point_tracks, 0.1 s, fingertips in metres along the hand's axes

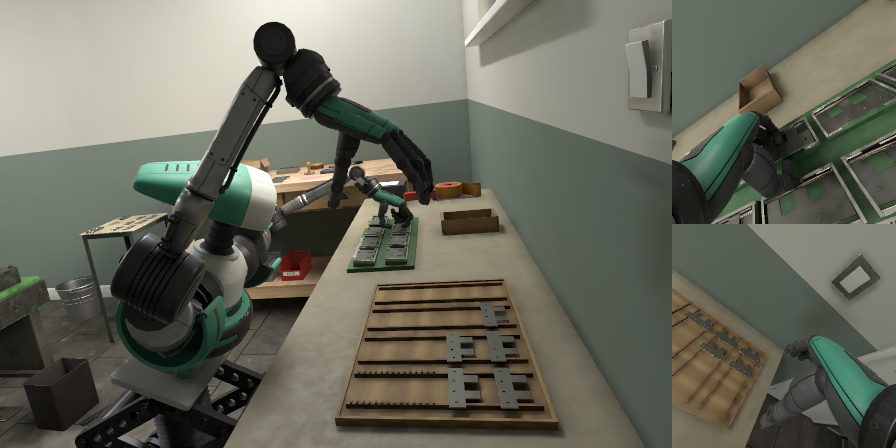R 55 -36 638, 12 96 25, 98 -7 -19, 96, tips 15 -12 123, 21 106 124, 4 106 125, -13 107 122, -28 104 102. L 197 17 1570, 15 98 12, -97 12 22, 16, tips 17 -25 107, 17 -69 108, 6 -43 74, -10 -40 66, -21 -39 59. Base. Camera 1304, -13 -96 -25
0: (367.7, 101.6, 0.608)
1: (333.5, 198.8, 0.649)
2: (421.7, 191.7, 0.627)
3 thumb: (0.015, -0.012, 0.123)
4 index: (0.021, 0.106, 0.124)
5 middle: (0.004, 0.106, 0.125)
6 ring: (-0.013, 0.107, 0.122)
7 little: (-0.028, 0.104, 0.102)
10: (391.0, 191.5, 1.556)
11: (390.4, 229.0, 1.574)
12: (401.5, 227.7, 1.566)
13 thumb: (0.017, -0.025, 0.107)
14 index: (0.017, -0.069, 0.108)
15 middle: (0.006, -0.043, 0.074)
16 ring: (-0.010, -0.040, 0.066)
17 little: (-0.021, -0.039, 0.059)
base: (0.000, 0.000, 0.000)

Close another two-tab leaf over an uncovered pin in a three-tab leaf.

0: (367.7, 101.6, 0.608)
1: (333.6, 198.8, 0.649)
2: (421.7, 191.8, 0.627)
10: (390.9, 188.9, 1.552)
11: (390.4, 226.5, 1.571)
12: (401.5, 225.2, 1.563)
15 middle: (0.006, -0.044, 0.074)
